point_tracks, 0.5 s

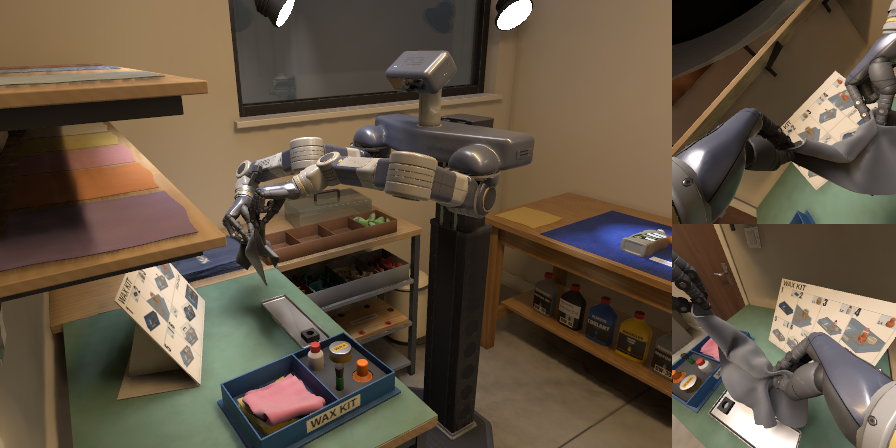R -258 43 1377, 46 86 -21, -77 27 -58, 0, tips 16 36 125, 25 50 126, 3 47 125, -10 43 56, -22 42 51. L -200 -3 1217, -43 89 15, 90 40 18, 0, tips 16 -39 126, 23 -51 126, 7 -49 127, -10 -43 56, -22 -41 51. Base. Camera 1576, -3 -94 -35
0: (229.6, 202.8, 1.402)
1: (249.7, 236.9, 1.383)
2: (243.7, 238.8, 1.371)
3: (0.016, 0.036, 0.125)
4: (0.025, 0.050, 0.126)
5: (0.003, 0.047, 0.125)
6: (-0.010, 0.043, 0.056)
7: (-0.022, 0.042, 0.051)
10: (276.5, 179.7, 1.198)
11: (261.2, 223.4, 1.218)
12: (254.0, 220.3, 1.215)
13: (0.016, -0.039, 0.126)
14: (0.023, -0.051, 0.126)
15: (0.007, -0.049, 0.127)
16: (-0.010, -0.043, 0.056)
17: (-0.022, -0.041, 0.051)
base: (0.000, 0.000, 0.000)

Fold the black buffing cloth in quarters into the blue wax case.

0: (236.6, 211.3, 1.362)
1: (257.0, 246.9, 1.345)
2: (250.9, 249.0, 1.333)
3: (0.018, 0.062, 0.114)
4: (0.020, 0.037, 0.120)
5: (0.005, 0.038, 0.118)
6: (-0.011, 0.042, 0.056)
7: (-0.021, 0.042, 0.051)
10: (265.3, 171.6, 1.142)
11: (263.8, 218.9, 1.179)
12: (255.9, 217.6, 1.179)
13: (0.017, -0.059, 0.119)
14: (0.021, -0.043, 0.123)
15: (0.005, -0.039, 0.121)
